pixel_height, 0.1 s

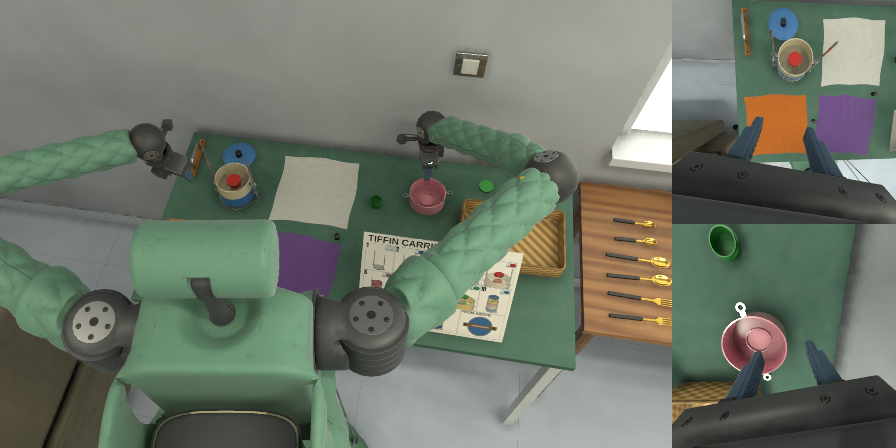R 214 1565 1127, 0 100 0, -3 0 100, 57. L -487 1323 956, 9 97 23, 92 0 -39, 56. Base. Camera 1672, -4 86 51, 100 5 0

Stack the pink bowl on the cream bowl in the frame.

R425168103500500500475 L179173348 B500500500
